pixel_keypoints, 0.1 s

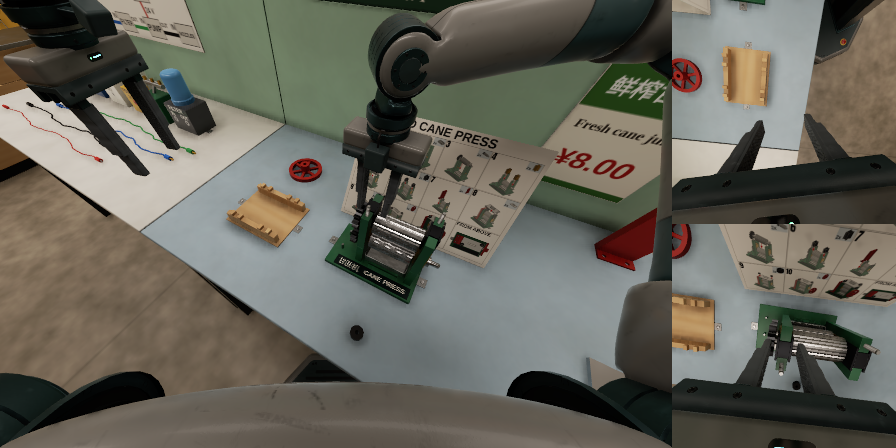R 78 -39 470, 0 60 80, 87 39 -30, 44. L -331 -127 410, 0 61 79, -26 77 -59, 69. Base. Head 0 52. Camera 1379, 0 -61 -80

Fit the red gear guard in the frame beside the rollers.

R546389472523456478551473477 L266287500 B500500500
